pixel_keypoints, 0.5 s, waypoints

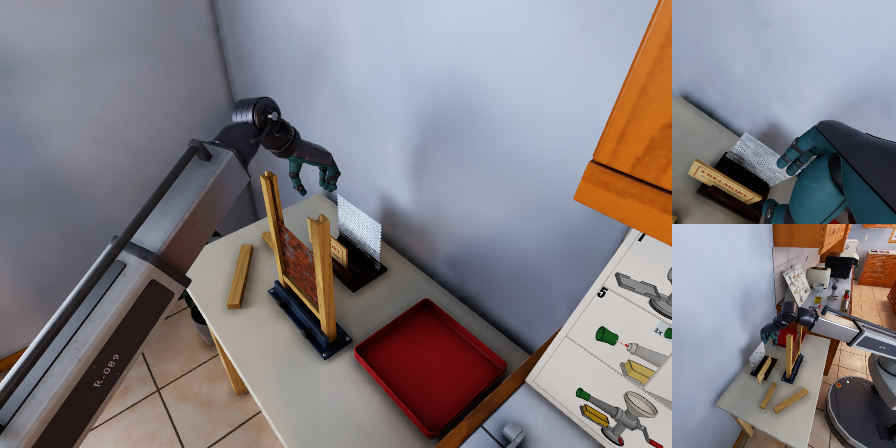R -51 -85 908, 3 77 63, 84 -36 40, 38, tips 15 21 122, 21 74 123, 4 74 123, -13 75 119, -27 76 107. Base. Camera 798, -4 -76 -64

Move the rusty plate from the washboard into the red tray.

R453427355445511367474494372t500500500i500500500m500500500r500501500l500500500 B500500500
